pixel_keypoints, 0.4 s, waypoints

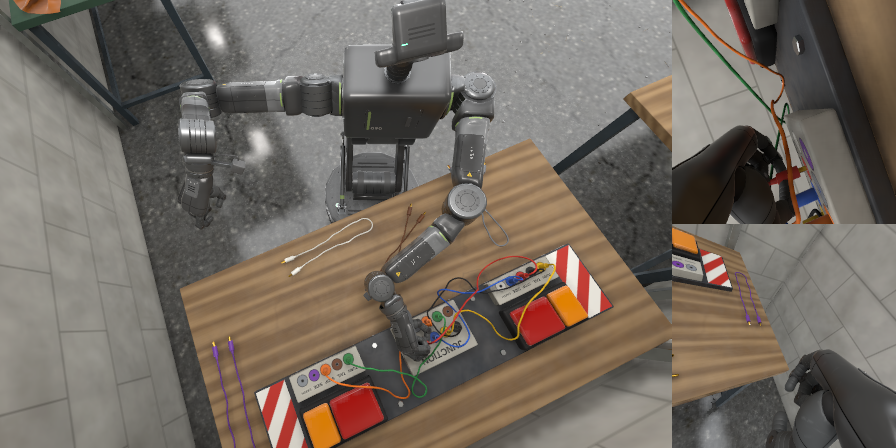R -315 -29 801, 4 31 95, -42 87 -26, 15, tips 17 26 107, 17 68 108, 6 43 74, -10 40 66, -22 39 59. L 253 323 814, 90 34 26, 26 -92 29, 2, tips 18 -34 106, 19 -57 107, 6 -46 62, -10 -43 55, -22 -42 50. Base. Camera 1781, -4 -31 -95

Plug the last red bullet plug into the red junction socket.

R358455500384472501375493499t500499500i500500500m500500500r500500500l500500499 L555662502593674501592683504t501487494i503513492m500500499r500500500l500500500 B500500500
